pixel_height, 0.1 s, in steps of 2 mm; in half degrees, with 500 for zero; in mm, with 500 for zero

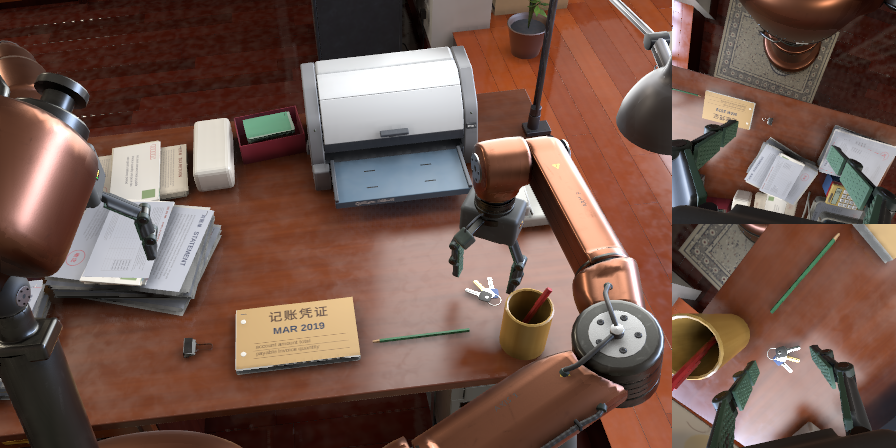R 199 1002 802, 0 100 0, -89 0 46, 88. L -375 709 622, 0 100 0, -100 0 -9, 138. Camera 1810, -5 73 69, 100 7 0

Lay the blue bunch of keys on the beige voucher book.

R484275402 L097259550500500500500
